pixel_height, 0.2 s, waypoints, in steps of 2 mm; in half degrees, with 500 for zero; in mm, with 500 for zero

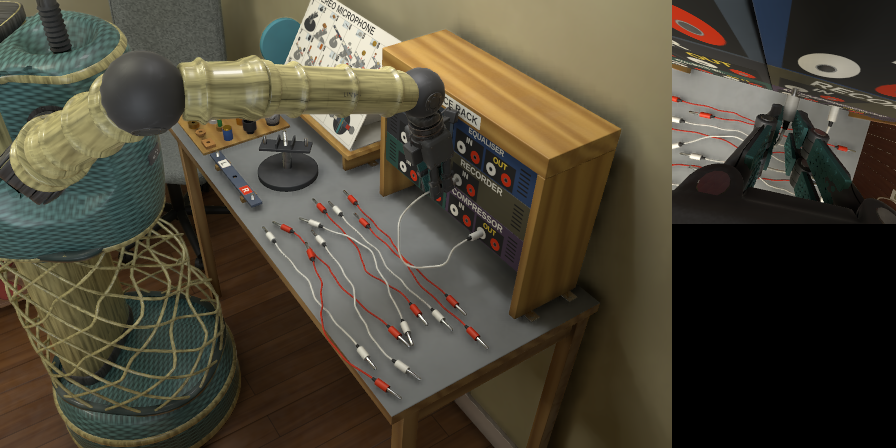R 182 805 1068, 22 97 13, 49 1 -87, 14. Camera 1827, -2 65 76, 100 3 0

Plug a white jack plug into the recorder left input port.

R443181510501500498486
